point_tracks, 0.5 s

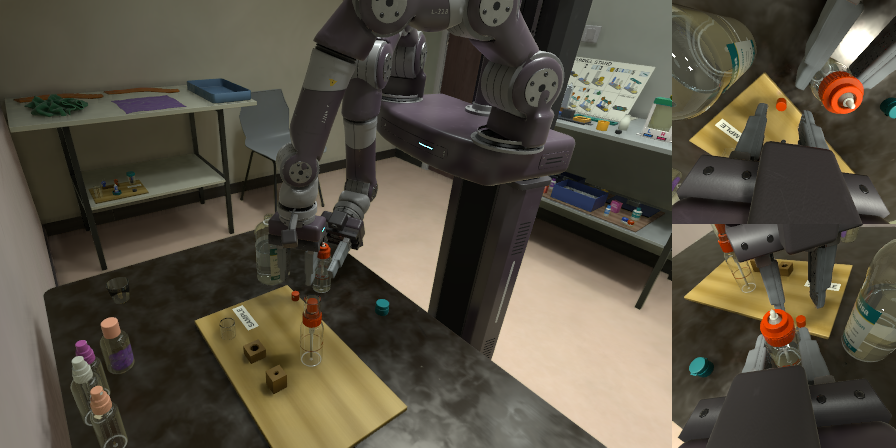R -28 87 841, -39 76 -52, -91 -23 33, 36. L -74 97 797, -4 88 48, 97 15 -19, 40. Base. Camera 537, 4 -88 -48
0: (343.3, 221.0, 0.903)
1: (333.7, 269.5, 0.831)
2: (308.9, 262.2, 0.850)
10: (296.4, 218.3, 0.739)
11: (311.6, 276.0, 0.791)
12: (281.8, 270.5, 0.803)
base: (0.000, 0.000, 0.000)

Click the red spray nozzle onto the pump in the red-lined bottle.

0: (343.2, 221.5, 0.903)
1: (331.8, 269.6, 0.832)
2: (310.3, 263.1, 0.848)
10: (294.5, 226.1, 0.742)
11: (309.9, 281.8, 0.797)
12: (279.1, 278.6, 0.801)
